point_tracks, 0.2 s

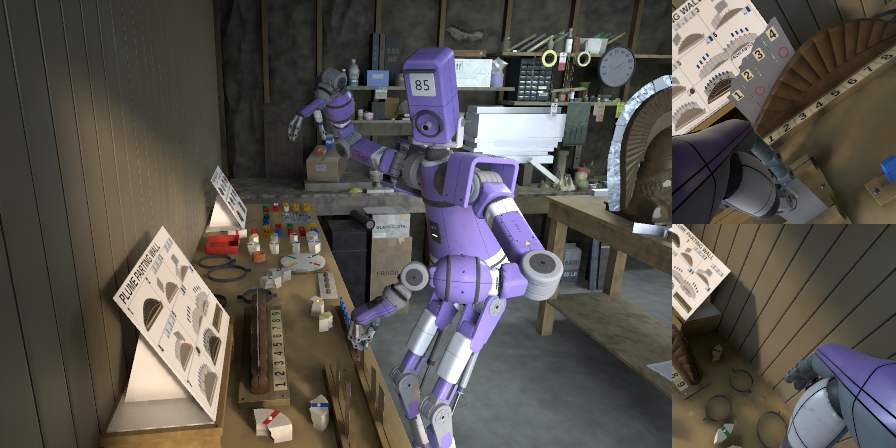R -96 -302 1711, -1 96 28, -90 11 -41, 96, tips 15 -12 123, 21 106 124, 4 106 125, -13 107 122. L 69 303 1239, -8 96 27, 99 4 16, 0, tips 15 -42 125, 24 -53 126, 6 -54 125, -10 -40 65. Base. Camera 737, 1 -96 -28
0: (307.3, 101.1, 1.678)
1: (322.6, 135.9, 1.735)
2: (291.8, 137.0, 1.687)
3: (0.015, -0.012, 0.123)
4: (0.021, 0.106, 0.124)
5: (0.004, 0.106, 0.125)
6: (-0.013, 0.107, 0.122)
10: (367.0, 299.5, 1.206)
11: (366.0, 342.9, 1.241)
12: (358.3, 342.9, 1.237)
13: (0.015, -0.042, 0.125)
14: (0.024, -0.053, 0.126)
15: (0.006, -0.054, 0.125)
16: (-0.010, -0.040, 0.065)
base: (0.000, 0.000, 0.000)

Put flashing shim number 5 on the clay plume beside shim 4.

0: (307.3, 101.1, 1.678)
1: (322.6, 135.9, 1.735)
2: (291.8, 137.1, 1.687)
10: (367.0, 299.6, 1.206)
11: (366.0, 343.1, 1.240)
12: (358.3, 343.1, 1.237)
13: (0.019, -0.068, 0.112)
14: (0.020, -0.041, 0.120)
15: (0.005, -0.043, 0.120)
16: (-0.010, -0.040, 0.062)
